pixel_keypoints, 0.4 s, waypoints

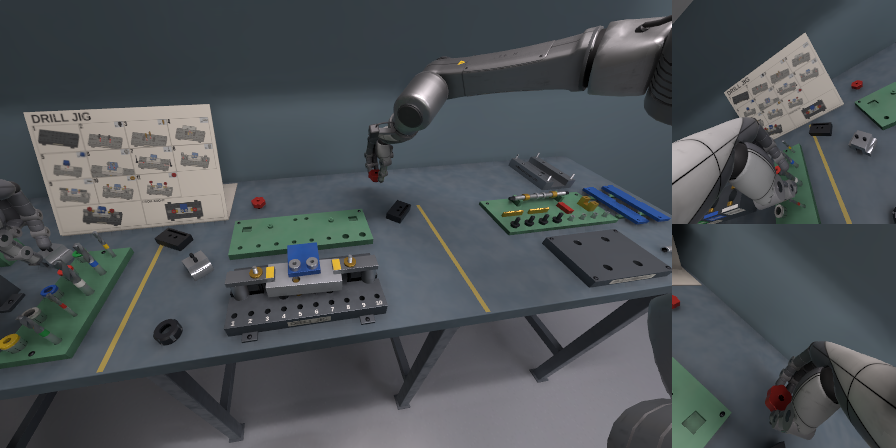R 109 -137 684, 1 74 67, -29 -64 71, 29, tips 15 27 134, 26 73 135, 7 72 135, -11 46 60. L -438 35 374, 0 75 66, 38 61 -70, 6, tips 16 -34 134, 17 -67 135, 7 -47 80, -11 -43 71. Base. Head -9 41. Camera 465, 0 -75 -66

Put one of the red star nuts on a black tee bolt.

R534387292534468325524457310t501513497i499492498m500495498r500500500 L131428501199542505204526497t500500499i500500500m500500500r500500500 B500500500 E501500
